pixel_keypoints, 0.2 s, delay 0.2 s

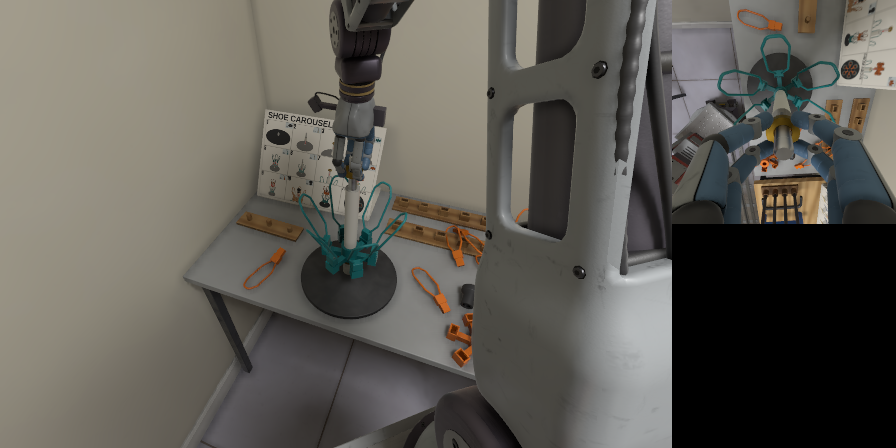R 37 -116 652, 1 69 72, 34 -68 65, 19, tips 18 -19 146, 18 16 146, -18 16 145, -18 -18 146. Base. Head -19 44. Camera 698, 0 -72 -69

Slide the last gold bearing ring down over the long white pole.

R518361544515442547518432531t500508498i500488496m500490496r500511497 B500500500
